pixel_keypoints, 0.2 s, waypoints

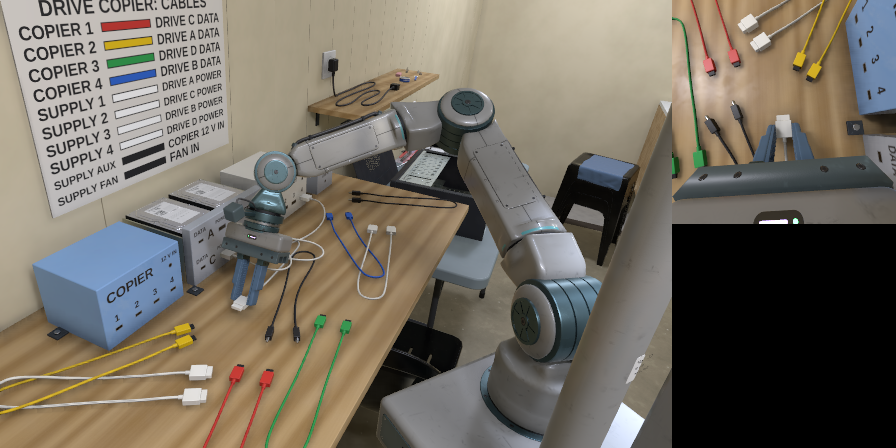R -161 126 849, -24 97 4, -91 -24 34, 22. Base. Camera 548, 6 -88 -47

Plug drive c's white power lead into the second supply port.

R454500501438598506430593500 B500500500
